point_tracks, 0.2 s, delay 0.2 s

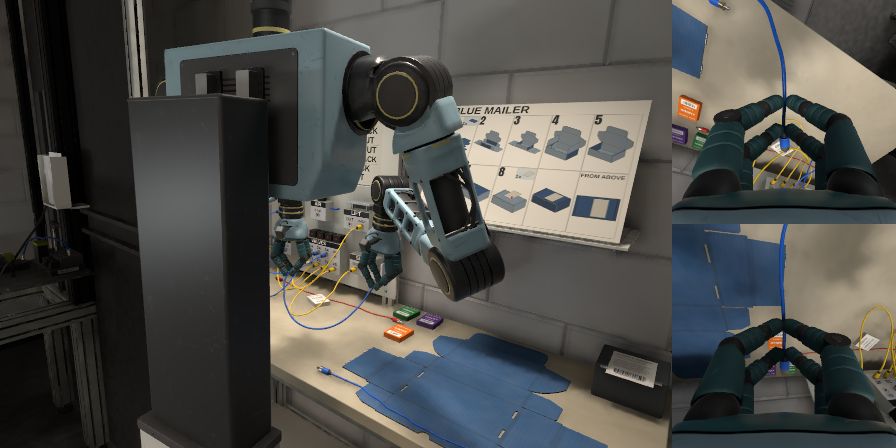R 99 135 979, -9 94 32, -80 -25 55, 0, tips 19 -8 130, 19 6 130, -19 8 131, -19 -8 131. L -112 113 1045, -2 98 21, -97 -7 22, 1, tips 19 9 130, 19 -8 129, -19 -8 130, -19 8 130. Base. Camera 520, 2 -98 -21
0: (383.4, 232.6, 0.941)
1: (380.8, 281.8, 0.974)
2: (373.5, 279.0, 0.985)
3: (0.019, -0.008, 0.130)
4: (0.019, 0.006, 0.130)
5: (-0.019, 0.008, 0.131)
6: (-0.019, -0.008, 0.131)
10: (290.3, 221.3, 1.020)
11: (286.4, 267.6, 1.048)
12: (294.3, 268.4, 1.043)
13: (0.019, 0.009, 0.130)
14: (0.019, -0.008, 0.129)
15: (-0.019, -0.008, 0.130)
16: (-0.019, 0.008, 0.130)
base: (0.000, 0.000, 0.000)

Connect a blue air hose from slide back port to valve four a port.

0: (383.3, 232.6, 0.941)
1: (380.7, 281.7, 0.973)
2: (373.5, 278.9, 0.984)
3: (0.019, -0.003, 0.128)
4: (0.019, -0.002, 0.126)
5: (-0.019, -0.003, 0.126)
6: (-0.019, 0.001, 0.126)
10: (290.1, 221.3, 1.020)
11: (286.5, 267.6, 1.047)
12: (294.0, 268.3, 1.043)
13: (0.019, 0.004, 0.128)
14: (0.019, 0.000, 0.126)
15: (-0.019, 0.000, 0.127)
16: (-0.019, 0.000, 0.126)
base: (0.002, 0.017, 0.001)
